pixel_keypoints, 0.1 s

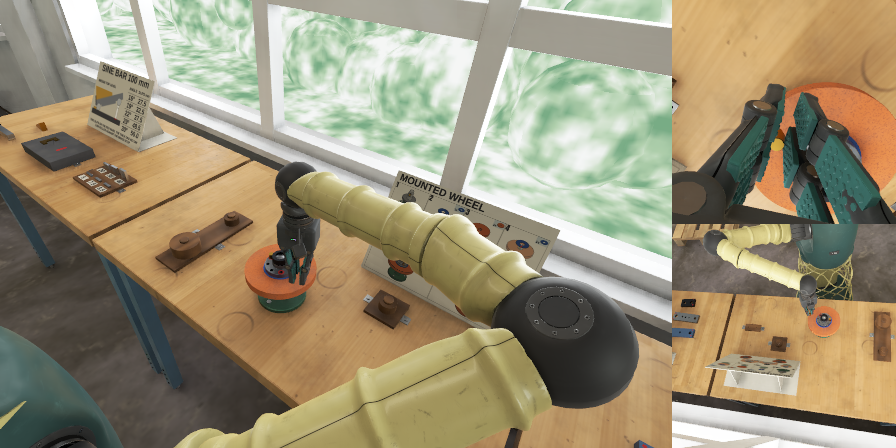R -83 108 829, -5 79 61, -98 -16 12, 11. Base. Camera 760, 5 -79 -61

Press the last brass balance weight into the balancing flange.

R449497506455559508446558503 B500500500
